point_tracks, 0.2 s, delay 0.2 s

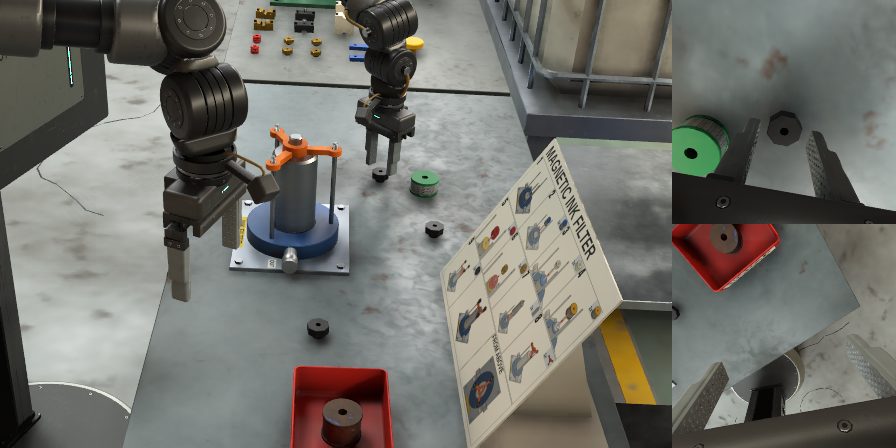R -151 46 1168, -5 85 53, -38 47 -80, 110. L 87 -117 1914, -5 85 53, -69 -41 59, 44. Base. Camera 947, 5 -85 -53
0: (204.4, 172.6, 1.104)
1: (231.8, 235.3, 1.219)
2: (178.1, 291.2, 1.116)
10: (385.5, 105.5, 1.851)
11: (368.6, 155.9, 1.933)
12: (392.6, 168.6, 1.895)
base: (0.000, 0.000, 0.000)

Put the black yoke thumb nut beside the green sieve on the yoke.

0: (204.7, 172.9, 1.104)
1: (232.0, 235.5, 1.219)
2: (178.4, 291.6, 1.116)
10: (384.5, 116.3, 1.863)
11: (375.1, 169.9, 1.933)
12: (384.1, 174.7, 1.919)
